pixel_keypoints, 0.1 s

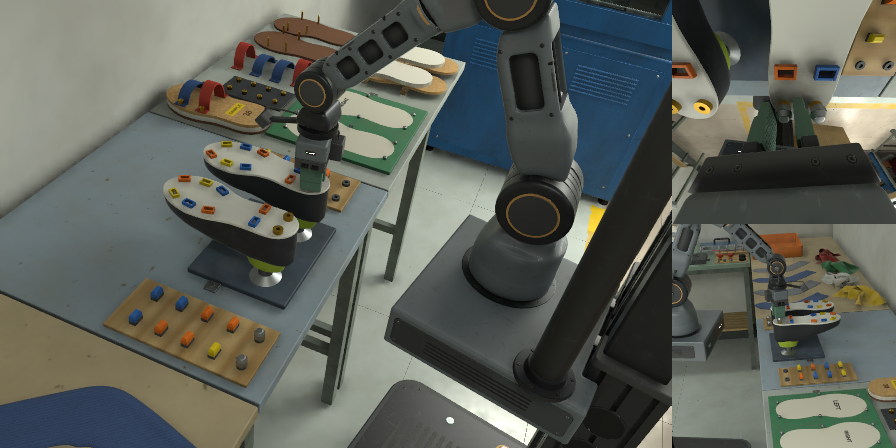R -42 -82 1104, -10 76 65, 19 -62 76, 24. Base. Camera 830, 10 -75 -65

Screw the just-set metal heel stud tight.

R482345500477443500475420500 B500500500
